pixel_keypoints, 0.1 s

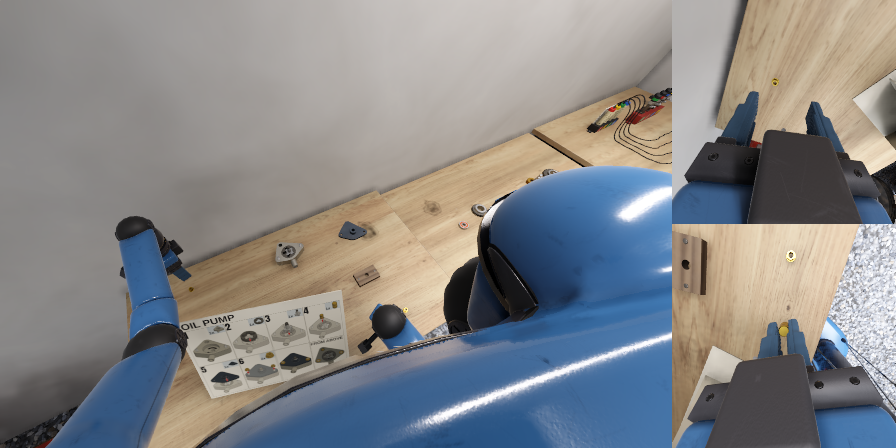R 160 296 767, 19 35 92, 78 51 -36, 13. L -503 145 817, 0 57 82, 70 59 -41, 62. Base. Head -28 55. Camera 910, 0 -58 -82

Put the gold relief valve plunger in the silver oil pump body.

R542618469541619470547625476 L323538501 B500500500 E501500
